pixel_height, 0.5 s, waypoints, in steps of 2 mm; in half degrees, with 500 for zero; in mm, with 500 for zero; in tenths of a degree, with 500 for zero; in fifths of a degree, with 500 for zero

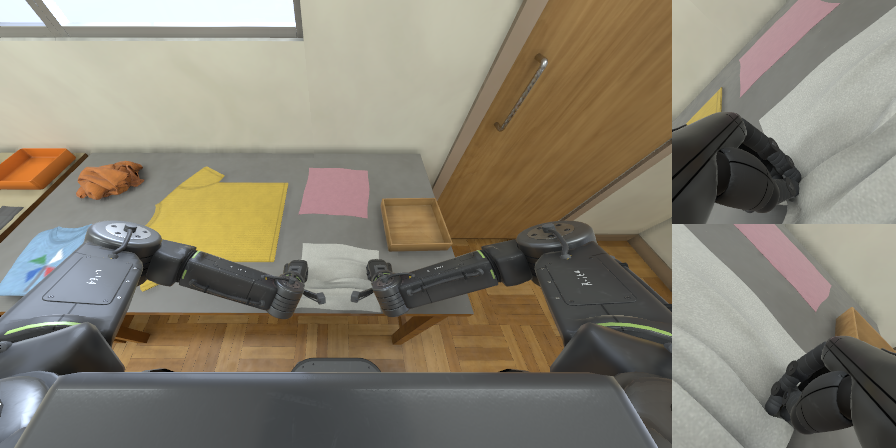R 109 657 265, 0 100 6, 0 -6 100, 0, tips 14 56 92, 19 38 100, 3 42 101, -10 45 102, -23 46 92. L -98 654 262, 0 100 7, 0 7 -100, 0, tips 12 -39 103, 18 -46 105, 3 -45 105, -11 -41 103, -24 -43 92. Base. Head 0 54. Camera 1446, 0 81 58, 100 0 0

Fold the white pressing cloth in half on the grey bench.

R371276394501500500500t499482512i499505505m500498504r500495500l500493500 L303278394499500500500t501496500i500506500m500507501r500503500l501503499 B500500500
